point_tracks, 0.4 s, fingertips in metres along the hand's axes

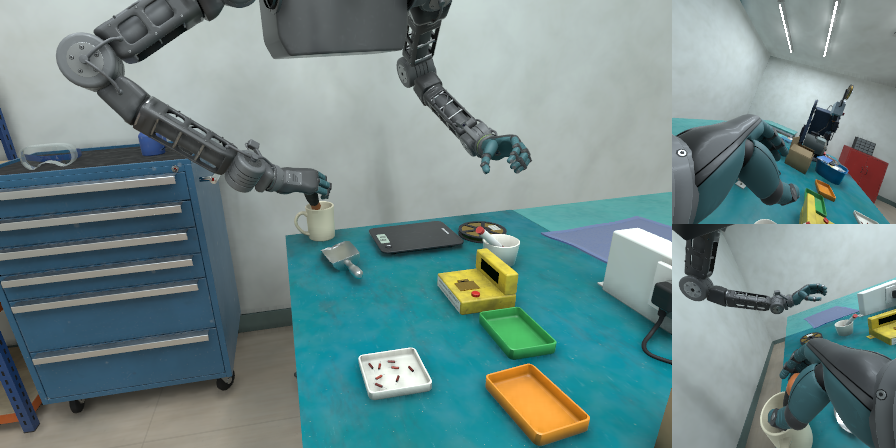R -66 -96 1076, 18 23 96, 98 -8 -17, 47, tips 15 16 124, 21 78 125, 4 78 126, -12 77 122. L 378 -137 933, -41 68 -61, -69 21 70, 44, tips 14 -17 124, 21 -76 126, 4 -76 126, -13 -77 121. Base. Camera 1196, -6 -93 -35
0: (298.3, 171.3, 0.962)
1: (298.2, 188.2, 1.082)
2: (322.8, 185.9, 1.071)
3 thumb: (0.015, 0.016, 0.124)
4 index: (0.021, 0.078, 0.125)
5 middle: (0.004, 0.078, 0.126)
6 ring: (-0.012, 0.077, 0.122)
10: (506.2, 135.6, 1.006)
11: (485.1, 168.1, 0.956)
12: (512.1, 159.4, 0.911)
13 thumb: (0.014, -0.017, 0.124)
14 index: (0.021, -0.076, 0.126)
15 middle: (0.004, -0.076, 0.126)
16 ring: (-0.013, -0.077, 0.121)
base: (0.000, 0.000, 0.000)

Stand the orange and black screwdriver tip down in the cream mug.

0: (296.3, 164.4, 0.946)
1: (293.5, 182.7, 1.068)
2: (324.4, 179.7, 1.053)
3 thumb: (0.015, 0.008, 0.124)
4 index: (0.021, 0.087, 0.125)
5 middle: (0.004, 0.087, 0.126)
6 ring: (-0.012, 0.087, 0.122)
10: (506.2, 135.6, 1.006)
11: (485.1, 168.1, 0.956)
12: (512.2, 159.4, 0.911)
13 thumb: (0.015, -0.016, 0.124)
15 middle: (0.004, -0.076, 0.125)
16 ring: (-0.013, -0.076, 0.121)
